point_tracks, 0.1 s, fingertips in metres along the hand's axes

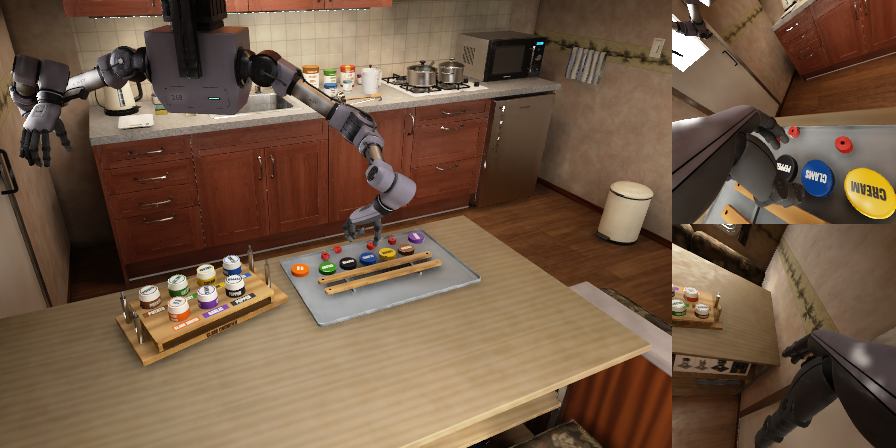R -779 -192 1351, -1 88 48, -10 47 -87, 96, tips 15 -12 123, 26 105 124, 5 106 125, -16 106 122, -40 102 103. L 84 46 1480, -2 88 48, 91 21 -37, 59, tips 15 -10 124, 24 -84 126, 5 -84 125, -11 -40 66, -27 -38 59. Base. Camera 1673, 1 -88 -48
0: (42.6, 111.2, 1.294)
1: (66.9, 146.8, 1.402)
2: (41.6, 161.5, 1.301)
3 thumb: (0.015, -0.012, 0.123)
4 index: (0.026, 0.105, 0.124)
5 middle: (0.005, 0.106, 0.125)
6 ring: (-0.016, 0.106, 0.122)
7 little: (-0.040, 0.102, 0.103)
10: (364.4, 202.8, 1.423)
11: (374.9, 241.2, 1.465)
12: (350.7, 235.3, 1.495)
13 thumb: (0.015, -0.010, 0.124)
14 index: (0.024, -0.084, 0.126)
15 middle: (0.005, -0.084, 0.125)
16 ring: (-0.011, -0.040, 0.066)
17 little: (-0.027, -0.038, 0.059)
base: (0.000, 0.000, 0.000)

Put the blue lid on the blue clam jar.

0: (42.6, 111.2, 1.294)
1: (66.9, 146.8, 1.402)
2: (41.6, 161.4, 1.301)
10: (369.1, 209.9, 1.441)
11: (379.5, 247.5, 1.483)
12: (355.6, 241.6, 1.513)
14 index: (0.023, -0.084, 0.126)
